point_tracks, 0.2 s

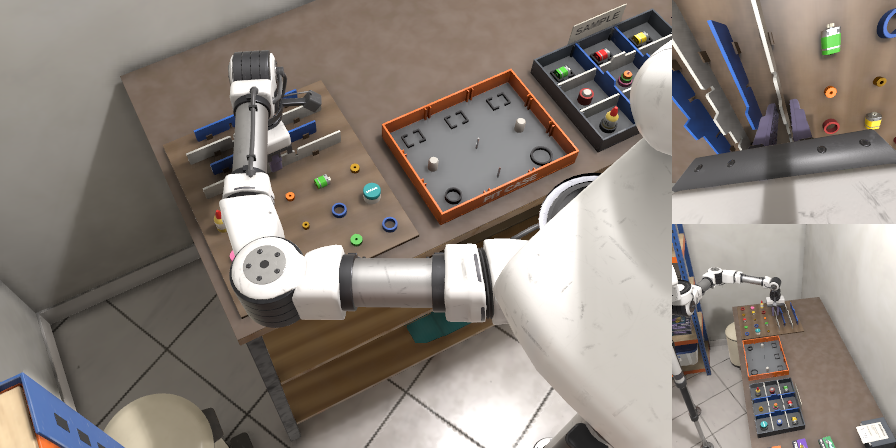R -112 -115 1275, 5 50 87, 44 77 -47, 18. Base. Camera 1085, -5 -50 -87
0: (262.2, 115.6, 1.171)
1: (267.2, 150.3, 1.284)
2: (275.9, 165.9, 1.266)
base: (0.000, 0.000, 0.000)

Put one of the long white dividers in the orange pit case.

0: (262.2, 115.6, 1.171)
1: (269.2, 153.9, 1.280)
2: (273.8, 162.2, 1.270)
